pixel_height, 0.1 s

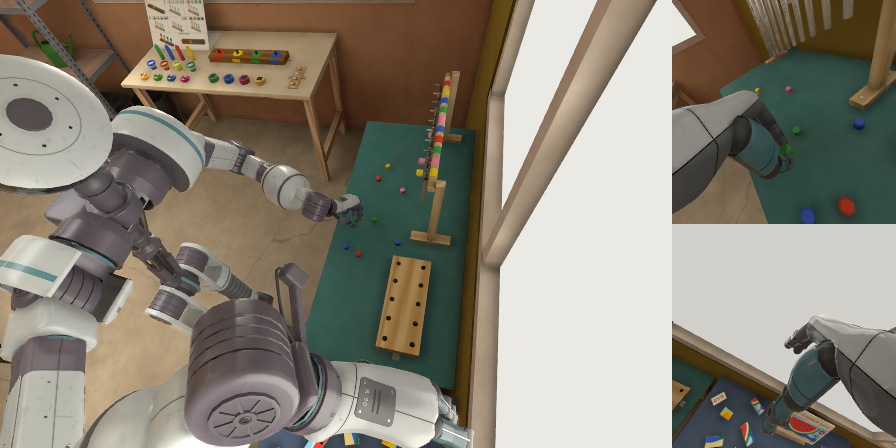R 6 509 49, 0 100 0, 97 0 -26, 119, tips 21 -14 152, 30 130 154, 6 130 155. L -71 1171 767, 18 98 -8, -53 3 -85, 5, tips 21 -40 153, 23 -77 154, 9 -54 86. Base. Camera 1253, -11 83 54, 99 13 0

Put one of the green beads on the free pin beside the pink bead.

R391407745500500500500t500500500 L363208126488495474495t501491498i501508497m500500497 B500500500
